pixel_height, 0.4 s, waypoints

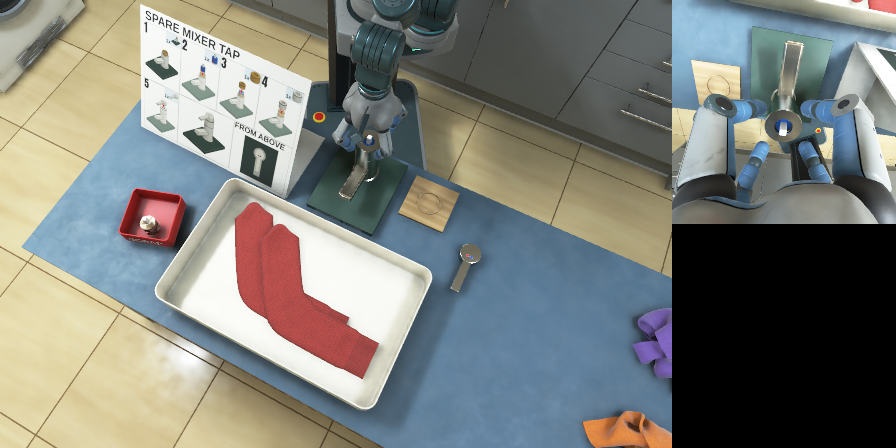R 67 889 572, 0 100 0, -44 0 90, 68, tips 0 -43 157, 43 0 157, 0 44 157, -44 0 158. Base. Camera 1057, 0 92 39, 100 0 0

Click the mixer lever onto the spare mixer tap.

R383135210481474500500t500500500m500500500r500500500 B500500500
